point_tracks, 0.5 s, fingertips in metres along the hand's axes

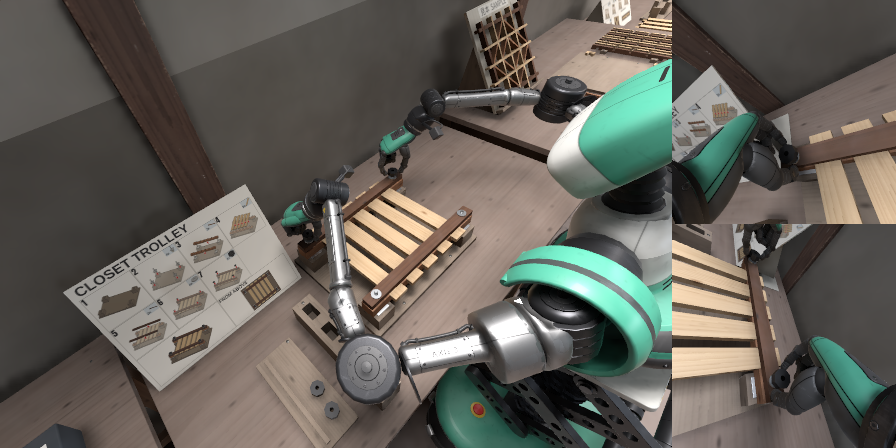R 173 -162 978, 10 67 74, -99 14 1, 20, tips 14 22 124, 16 70 125, 7 43 66, -10 40 59, -22 39 53. L -75 25 839, 10 67 73, 86 31 -41, 22, tips 16 -21 124, 15 -72 125, 6 -43 71, -10 -40 62, -21 -39 56. Base. Camera 758, -10 -67 -73
0: (392.8, 135.6, 0.890)
1: (398.2, 168.9, 0.978)
2: (385.3, 170.8, 0.978)
3 thumb: (0.014, 0.022, 0.124)
4 index: (0.016, 0.070, 0.125)
5 middle: (0.007, 0.043, 0.066)
6 ring: (-0.010, 0.040, 0.059)
7 little: (-0.022, 0.039, 0.053)
10: (297.6, 199.1, 0.751)
11: (313.0, 235.2, 0.830)
12: (299.8, 229.9, 0.847)
13 thumb: (0.016, -0.021, 0.124)
14 index: (0.015, -0.072, 0.125)
15 middle: (0.006, -0.043, 0.071)
16 ring: (-0.010, -0.040, 0.062)
17 little: (-0.021, -0.039, 0.056)
base: (0.000, 0.000, 0.000)

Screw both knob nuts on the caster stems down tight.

0: (393.0, 135.4, 0.889)
1: (393.3, 167.8, 0.982)
2: (389.9, 171.7, 0.972)
3 thumb: (0.015, 0.030, 0.125)
4 index: (0.015, 0.065, 0.126)
5 middle: (0.006, 0.044, 0.074)
6 ring: (-0.010, 0.040, 0.065)
7 little: (-0.021, 0.039, 0.059)
10: (297.8, 198.8, 0.752)
11: (312.5, 230.6, 0.842)
12: (300.2, 234.3, 0.837)
13 thumb: (0.015, -0.026, 0.124)
14 index: (0.015, -0.065, 0.126)
15 middle: (0.006, -0.044, 0.073)
16 ring: (-0.010, -0.040, 0.066)
17 little: (-0.021, -0.039, 0.059)
